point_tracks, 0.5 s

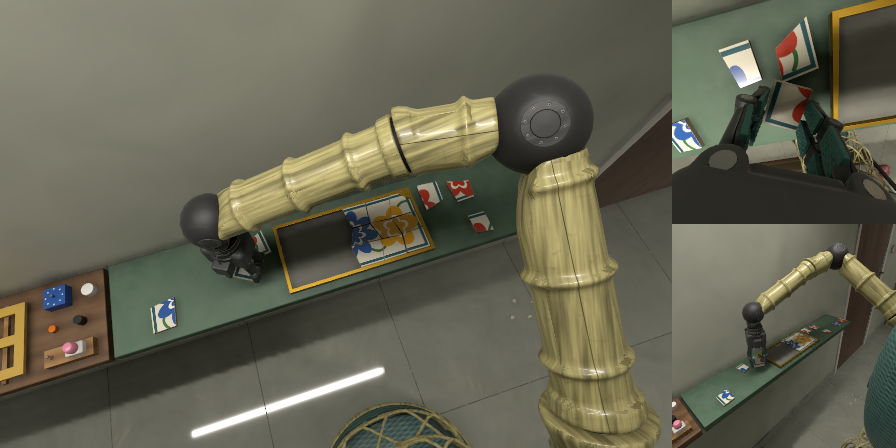R -194 91 839, 4 42 91, 98 16 -11, 47. Base. Camera 856, -4 -41 -91
0: (227.5, 245.3, 0.730)
1: (228.5, 263.3, 0.843)
2: (258.7, 268.7, 0.836)
base: (0.000, 0.000, 0.000)

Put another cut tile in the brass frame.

0: (252.5, 221.9, 0.747)
1: (255.6, 236.5, 0.866)
2: (275.1, 253.7, 0.847)
